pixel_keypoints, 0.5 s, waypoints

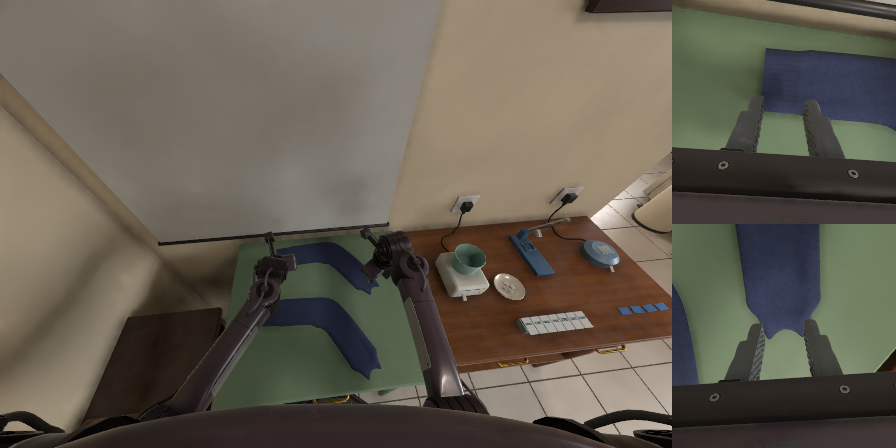R 116 164 784, -14 52 84, 73 -51 44, 35. L -188 123 834, -12 1 99, 98 -13 12, 35. Base. Head 0 50. Camera 1562, 0 -64 -77

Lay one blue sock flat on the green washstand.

R545551504528581504539564504 L440560505453548505437552505 B500500500
